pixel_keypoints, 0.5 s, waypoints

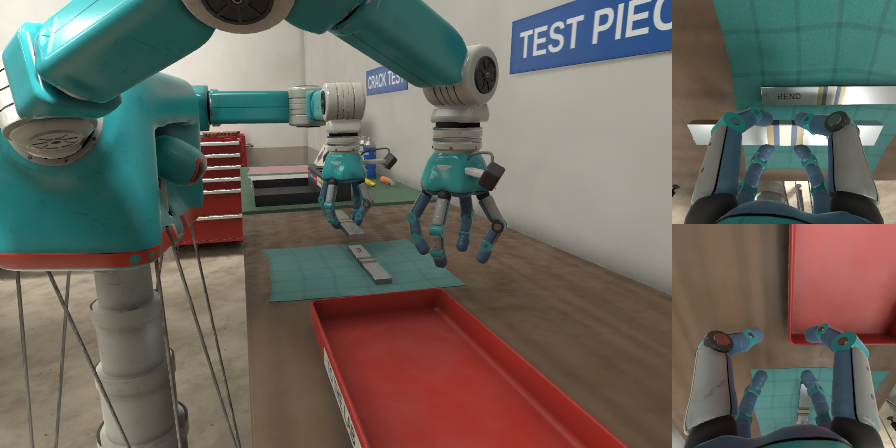R 150 33 606, 2 97 23, -83 -11 54, 62, tips 0 -38 123, 38 0 123, 0 38 123, -38 0 123. L 17 -8 880, 2 97 23, 83 11 -55, 37, tips 0 25 122, 26 0 122, 0 -25 122, -26 0 122. Base. Camera 267, -3 -97 -23

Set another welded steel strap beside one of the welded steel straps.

R636398445668553443599537451t500499500i500500500m500500500r500500500 L511407425523511431503507424t500474485i463500475m500537474r537500474 B500500500
